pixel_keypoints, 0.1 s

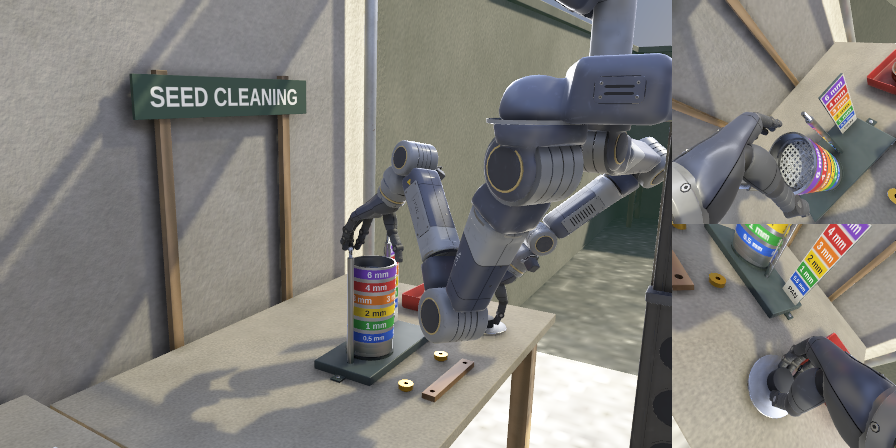R 371 235 1422, 0 98 22, -99 -4 17, 33, tips 15 22 124, 21 70 126, 4 70 126, -13 65 122, -28 67 109. L 84 60 1218, -1 98 21, 64 17 -75, 96, tips 15 20 118, 21 -112 122, 4 -113 122, -13 -113 118, -27 -104 102. Base. Camera 561, 0 -98 -21

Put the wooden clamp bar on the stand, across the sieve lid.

R650571500655641501639640499t502528492i500484496m500491497r500499500l500500500 L552449485570543484531526485t500494504i500513504m500508503r500508503l499507504 B500500500
